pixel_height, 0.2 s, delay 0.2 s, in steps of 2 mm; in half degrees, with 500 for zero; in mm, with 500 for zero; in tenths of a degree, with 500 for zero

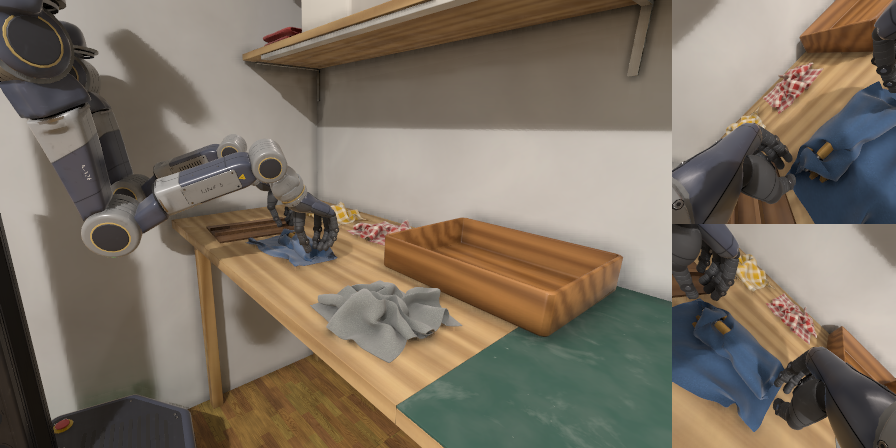R -51 267 783, 4 100 3, 71 -5 70, 14, tips 13 31 123, 23 61 128, 4 59 126, -12 61 122, -28 61 109. L -141 262 973, 7 100 2, -91 7 -40, 15, tips 14 -31 124, 22 -62 126, 4 -60 126, -12 -60 122, -28 -62 109. Base. Camera 1070, 0 27 96, 100 -1 0

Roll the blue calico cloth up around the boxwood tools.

R314243406504487497522t501490500i499512498m500513500r500510500l499513500 L285222404505493489522t501511500i500489499m500487500r500488500l500487500
